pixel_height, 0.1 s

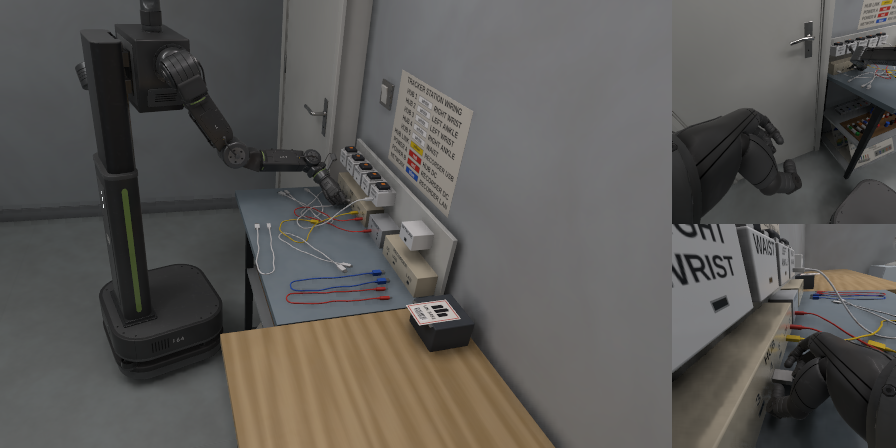R 123 824 1620, 69 71 12, 19 -2 -98, 15, tips 14 20 90, 14 59 91, 6 37 62, -8 34 56, -18 33 51. L -551 663 2072, 16 85 -50, -95 0 -31, 15, tips 14 -20 90, 14 -58 91, 6 -37 62, -8 -34 56, -18 -33 50. Base. Camera 843, 5 49 87, 100 -10 0

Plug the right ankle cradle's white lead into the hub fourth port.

R346200021500500500499t500500500i500500500m500500500r500500500l500500500 L190104180500500500500t500500500i500499501m500500499r500500500l500500500 B500500500
